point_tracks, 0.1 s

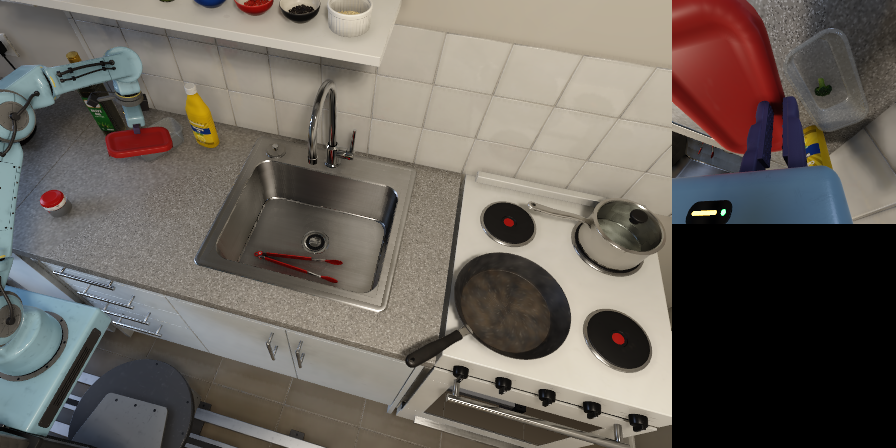R -579 -282 1206, -18 63 75, -43 -74 52, 11. Base. Camera 1918, 1 -56 -83
0: (126.7, 89.0, 1.115)
1: (135.7, 128.6, 1.198)
2: (133.8, 122.0, 1.214)
base: (0.000, 0.000, 0.000)

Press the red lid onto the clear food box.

0: (130.0, 84.9, 1.122)
1: (137.8, 124.2, 1.204)
2: (135.5, 120.3, 1.213)
